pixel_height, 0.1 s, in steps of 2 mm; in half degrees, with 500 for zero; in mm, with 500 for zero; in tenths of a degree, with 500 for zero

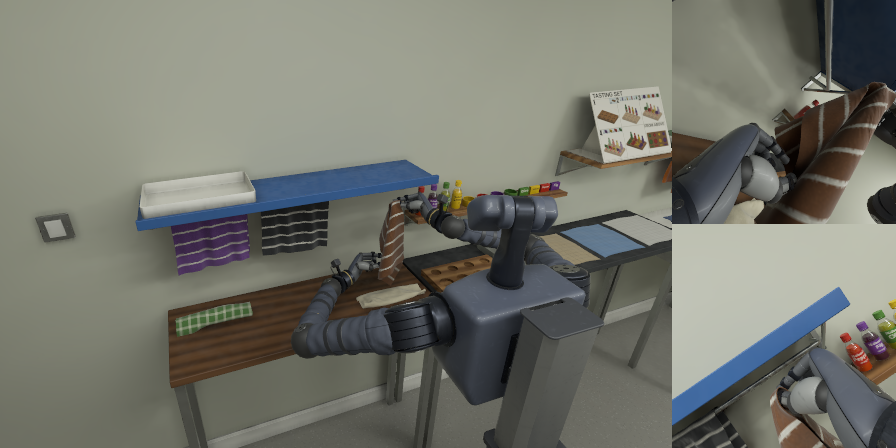R 204 578 1302, -94 14 32, 27 -30 91, 0, tips 15 40 126, 16 53 126, 6 45 63, -10 43 56, -22 42 51. L 163 798 1280, 100 -8 4, 5 18 -98, 6, tips 15 -31 124, 16 -62 125, 6 -44 74, -10 -40 66, -21 -39 60. Base. Camera 1816, 0 45 89, 100 1 0

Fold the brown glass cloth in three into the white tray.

R395201619t501512496i502489496m500500501r500500500l501499501 L381258513497497499501t500501500i500500500m500500499r500500499l501500500 B500500500
